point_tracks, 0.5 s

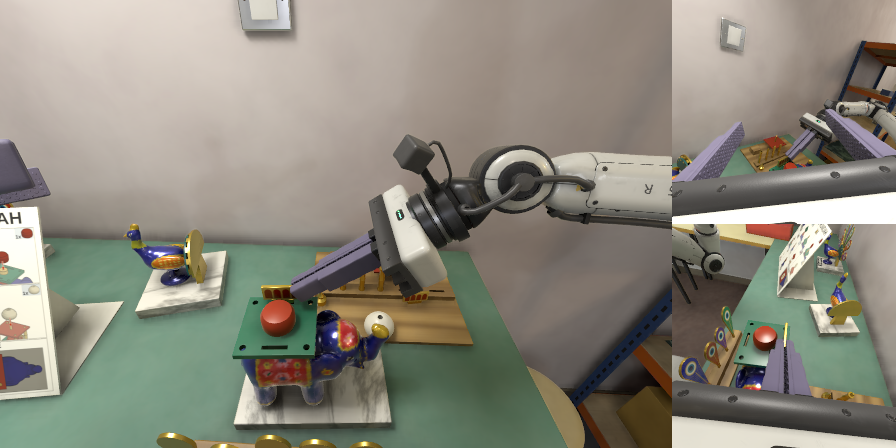R -41 80 365, -81 48 32, -1 -56 83, 3. L -216 -30 191, 71 -34 62, 67 5 -74, 128. Base. Camera 462, 0 -83 -56
0: (384.6, 242.1, 0.326)
1: (302.0, 292.4, 0.356)
2: (303.5, 279.2, 0.374)
10: (-404.6, 249.0, 0.116)
11: (-13.0, 167.0, 0.136)
12: (25.5, 183.9, 0.246)
base: (0.000, 0.000, 0.000)

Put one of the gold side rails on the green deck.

0: (383.6, 247.8, 0.331)
1: (302.2, 296.2, 0.361)
2: (303.5, 284.4, 0.378)
10: (-404.7, 249.0, 0.116)
11: (-12.9, 166.9, 0.136)
12: (25.5, 183.9, 0.245)
